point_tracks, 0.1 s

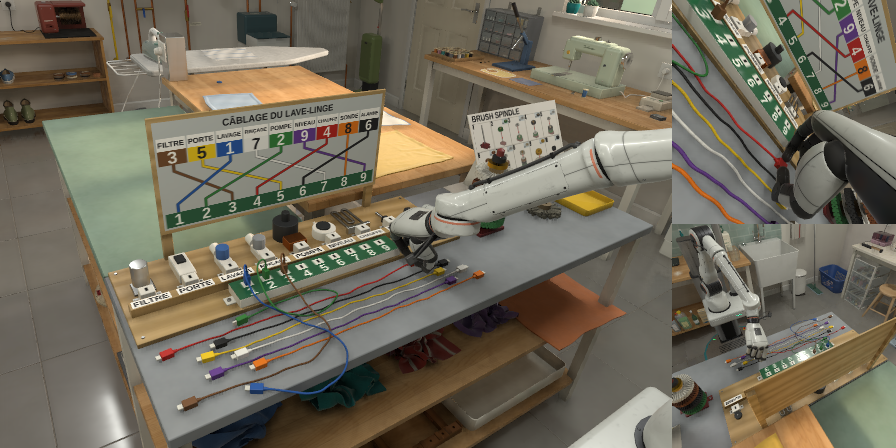R 193 92 1213, 21 66 72, -56 -52 64, 0, tips 24 51 154, 26 82 156, 9 62 92, -14 59 82, -31 59 74. Base. Camera 727, 6 -86 -51
0: (409.3, 228.6, 1.126)
1: (417.2, 263.1, 1.206)
2: (411.6, 258.4, 1.219)
3: (0.024, 0.051, 0.154)
4: (0.026, 0.082, 0.156)
5: (0.009, 0.062, 0.092)
6: (-0.014, 0.059, 0.082)
7: (-0.031, 0.059, 0.074)
base: (0.000, 0.000, 0.000)

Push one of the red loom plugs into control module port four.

0: (414.6, 225.2, 1.081)
1: (423.1, 261.0, 1.161)
2: (417.3, 256.3, 1.174)
3: (0.025, 0.057, 0.152)
4: (0.026, 0.076, 0.153)
5: (0.009, 0.063, 0.089)
6: (-0.014, 0.060, 0.080)
7: (-0.030, 0.059, 0.073)
